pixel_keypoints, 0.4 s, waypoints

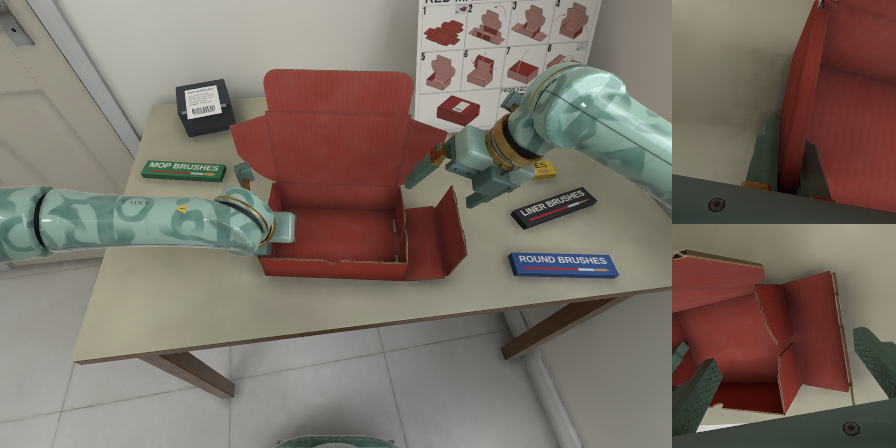R 174 -54 532, -37 35 86, 92 24 29, 110. L -121 11 628, 3 7 100, 100 2 -3, 9. Base. Head 0 55. Camera 544, 0 -58 -82

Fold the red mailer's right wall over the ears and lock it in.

R660419646573456571623496597 L421507514443510512431509511 B500500500 E501500
